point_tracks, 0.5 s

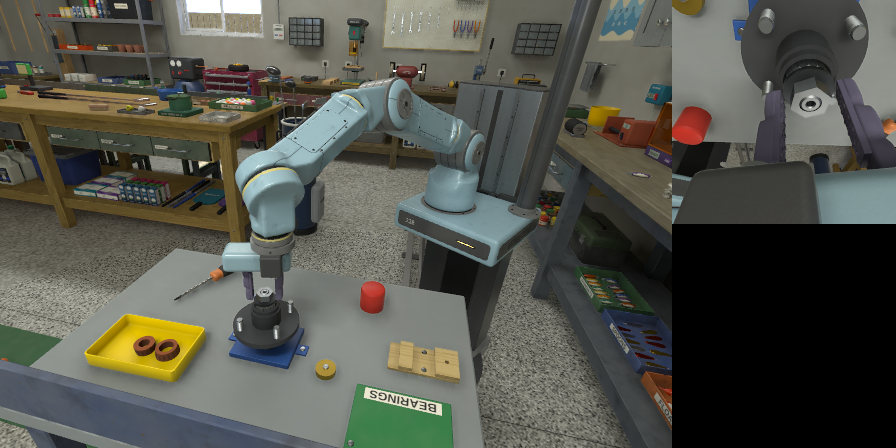R -103 115 603, -4 89 46, -100 -1 -6, 37. Camera 505, 3 -89 -46
0: (271.4, 228.5, 0.548)
1: (291.5, 290.5, 0.605)
2: (257.7, 290.6, 0.602)

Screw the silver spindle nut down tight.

0: (267.8, 223.4, 0.561)
1: (280.7, 276.7, 0.638)
2: (260.0, 293.7, 0.593)
